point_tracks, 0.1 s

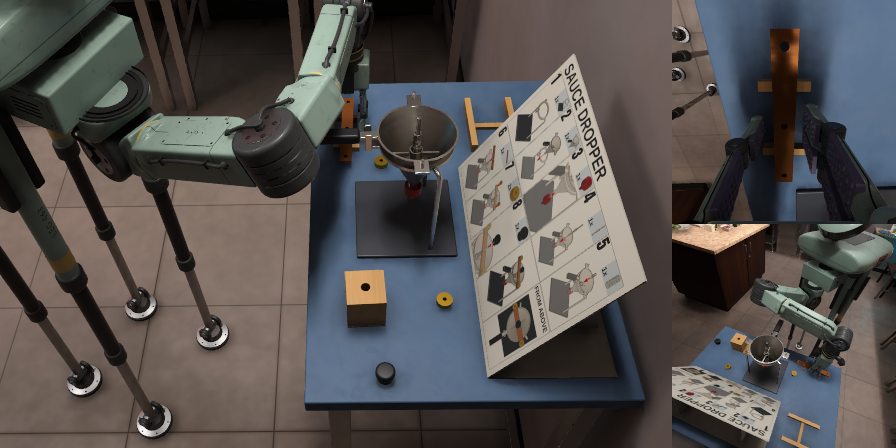R 21 -194 1348, 2 70 72, 100 2 -5, 40. Base. Camera 1859, -3 -61 -79
0: (344.9, 68.5, 1.262)
1: (330.2, 121.8, 1.349)
2: (361.3, 122.1, 1.346)
base: (0.000, 0.000, 0.000)

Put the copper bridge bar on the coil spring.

0: (345.3, 71.3, 1.266)
1: (330.5, 124.2, 1.354)
2: (361.4, 124.6, 1.351)
